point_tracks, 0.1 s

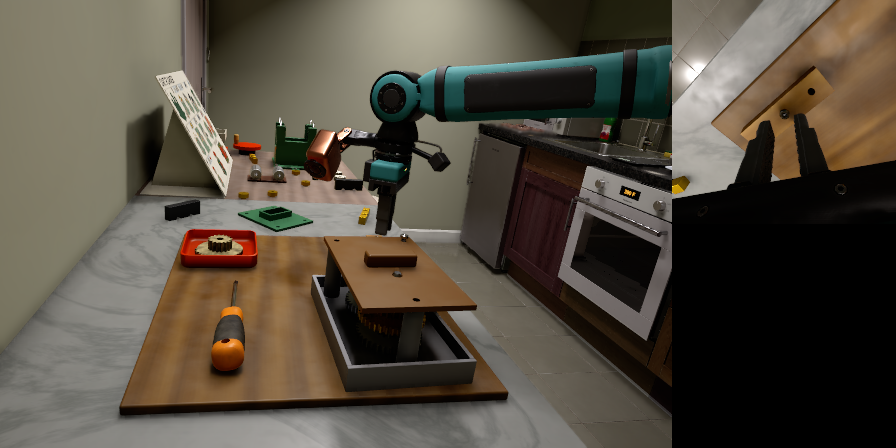R 86 3 850, -10 94 32, -34 27 -90, 21. Camera 334, 9 -94 -32
0: (391.7, 158.7, 0.812)
1: (385.6, 221.5, 0.869)
2: (380.0, 227.8, 0.832)

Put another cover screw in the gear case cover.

0: (391.4, 162.0, 0.813)
1: (385.2, 224.4, 0.870)
2: (379.6, 230.8, 0.833)
